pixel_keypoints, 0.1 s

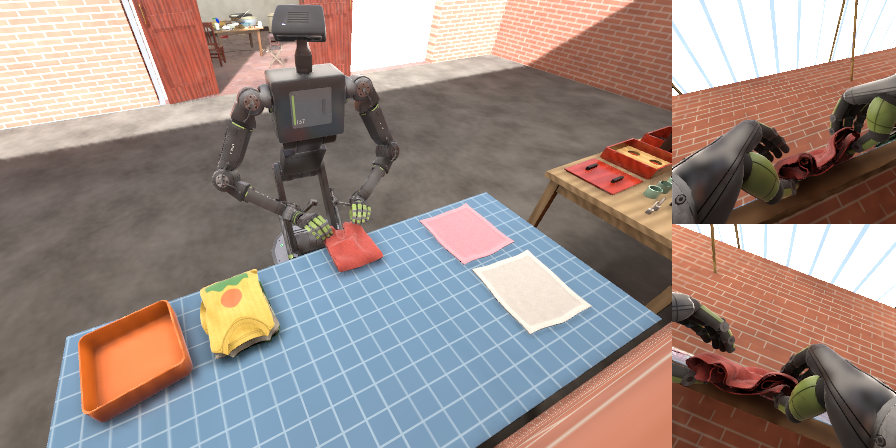R -27 42 1139, 68 70 -22, 15 -42 -90, 14, tips 16 35 122, 21 62 124, 4 66 124, -12 63 121, -27 65 109. L 72 4 1179, -10 81 -58, -7 57 82, 37, tips 14 -21 124, 21 -73 125, 4 -73 125, -13 -74 122, -28 -76 109. Base. Camera 1607, 0 -74 -68

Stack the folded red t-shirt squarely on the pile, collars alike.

R471482498491519501492512492t499497501i500500500m500500500r500498500l500498500 L519464498517507501518492493t500501500i500500500m500500500r500500500l500500500
